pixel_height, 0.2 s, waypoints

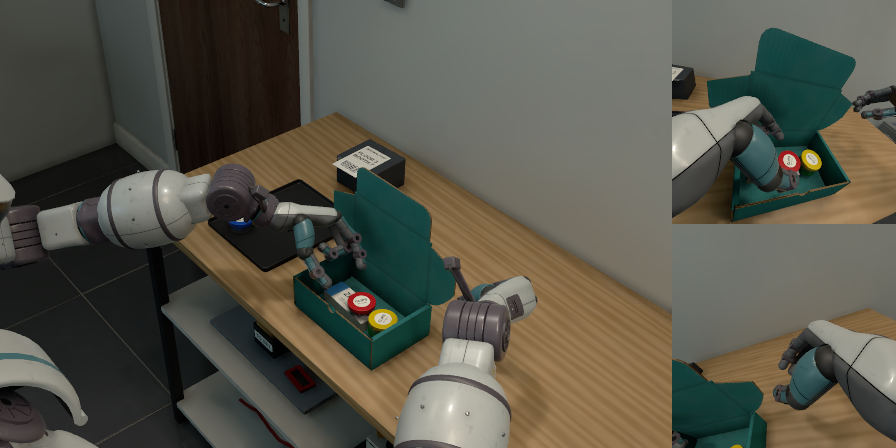R 246 980 1101, -26 64 72, 94 0 33, 29, tips 21 33 153, 30 83 154, 6 83 155. L 12 1043 1248, 48 66 -58, -77 0 -64, 41, tips 22 -16 154, 21 -100 155, 9 -54 92. Base. Camera 1153, 0 60 80, 100 0 0

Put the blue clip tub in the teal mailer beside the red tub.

R480296173500500500501t499499500i500500500m500500500 L322254120501495503505t500503500i500497500m500500500 B500500500
